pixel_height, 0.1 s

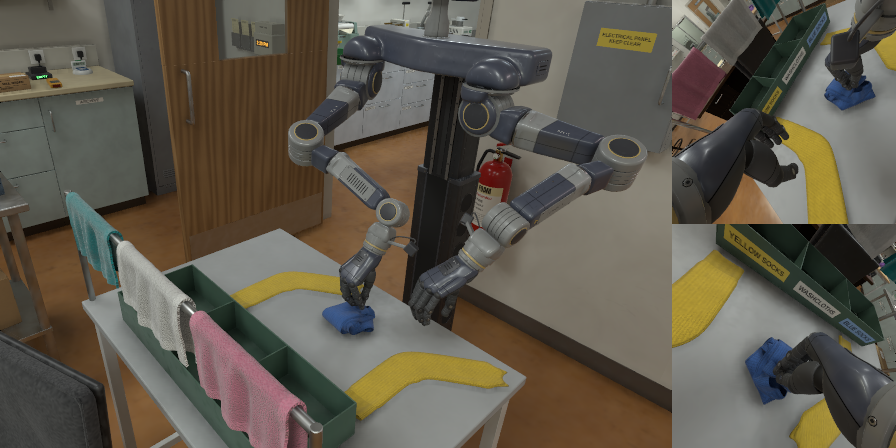R 89 739 999, 10 99 6, -83 11 -54, 0, tips 14 44 124, 23 50 126, 4 52 126, -13 49 122, -28 50 109. L 227 640 841, 0 100 0, 98 0 19, 40, tips 15 -20 125, 21 -74 125, 4 -74 125, -12 -75 121, -27 -77 109. Base. Camera 794, 2 46 89, 100 -4 0

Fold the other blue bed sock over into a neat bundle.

R360301058503500497516t502487499i498515501m500511499r500512500l500515501 L432311154500500500501t500500500i500500500m500500500r500500500l500500500 B500500500
